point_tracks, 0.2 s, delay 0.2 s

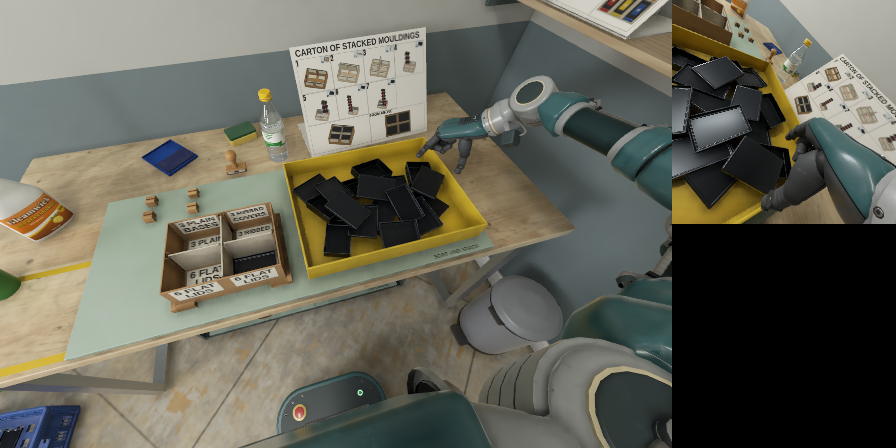R 265 -162 670, -9 54 84, -88 -44 19, 62, tips 15 -6 124, 15 99 126, 6 44 74, -10 40 66, -21 39 60. Base. Camera 576, 0 -56 -83
0: (461.0, 119.8, 0.569)
1: (453.1, 166.6, 0.662)
2: (422.9, 154.0, 0.678)
3: (0.015, -0.006, 0.124)
4: (0.015, 0.099, 0.126)
5: (0.006, 0.044, 0.074)
6: (-0.010, 0.040, 0.066)
7: (-0.021, 0.039, 0.060)
base: (0.000, 0.000, 0.000)

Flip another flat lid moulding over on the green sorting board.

0: (457.4, 133.9, 0.563)
1: (447.8, 179.7, 0.656)
2: (417.7, 166.3, 0.668)
5: (0.006, 0.044, 0.075)
7: (-0.021, 0.039, 0.059)
